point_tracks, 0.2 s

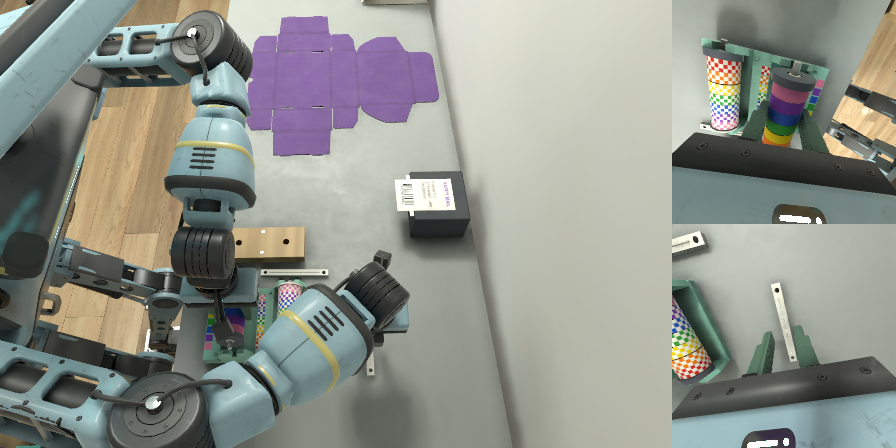R 58 188 857, 1 43 90, 100 -2 0, 28. L -177 153 837, 1 55 84, -100 2 0, 41. Base. Camera 882, -1 -52 -85
0: (371.6, 311.3, 0.749)
1: (354.1, 329.8, 0.857)
2: (381.6, 329.1, 0.857)
10: (217.1, 280.5, 0.736)
11: (214.4, 311.9, 0.837)
12: (249.8, 311.3, 0.836)
base: (0.000, 0.000, 0.000)

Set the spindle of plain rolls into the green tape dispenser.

0: (371.5, 311.5, 0.749)
1: (354.1, 329.9, 0.857)
2: (381.5, 329.3, 0.857)
10: (217.6, 282.9, 0.739)
11: (218.3, 312.0, 0.841)
12: (247.1, 311.5, 0.841)
